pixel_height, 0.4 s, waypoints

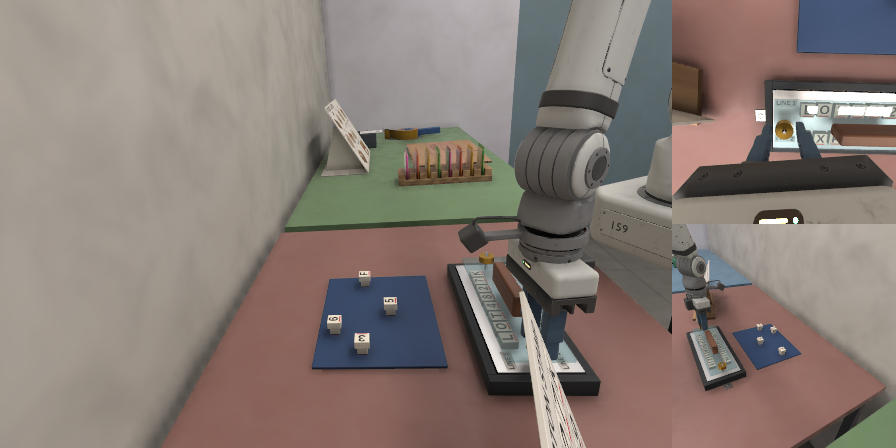R 224 334 402, 0 100 0, -2 0 100, 34. Base. Camera 397, -3 37 93, 100 9 0

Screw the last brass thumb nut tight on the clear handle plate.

R537337062500473500466 B500500500
